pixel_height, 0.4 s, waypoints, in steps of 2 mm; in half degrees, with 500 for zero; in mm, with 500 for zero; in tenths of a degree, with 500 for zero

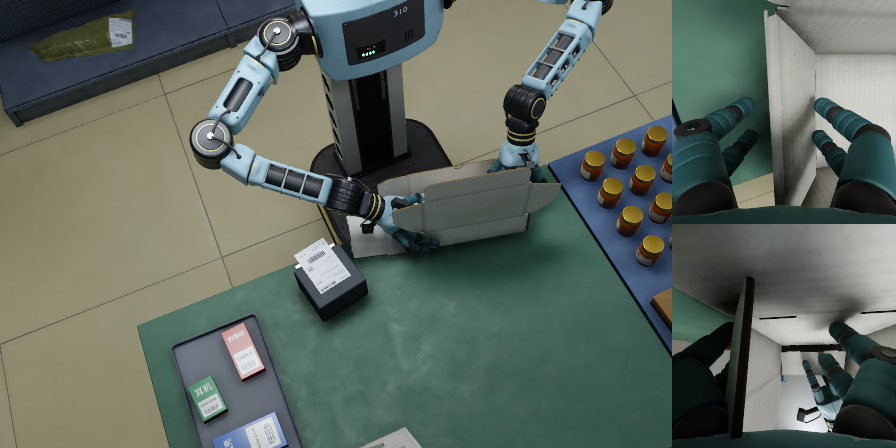R 29 1555 874, 80 60 -5, 1 6 100, 82, tips 19 -49 131, 19 49 130, -19 44 131, -19 -49 131. L 228 1540 942, -7 90 -44, -99 -11 -7, 54, tips 19 35 131, 19 -35 131, -19 -35 131, -19 37 131. Base. Camera 2368, -10 86 50, 99 12 0

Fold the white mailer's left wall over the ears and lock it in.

R427229401494498504485t500502500i500497501m500500500r500502501 L515193413499500500495t500495500i500505500m500505500r500498500 B500500500
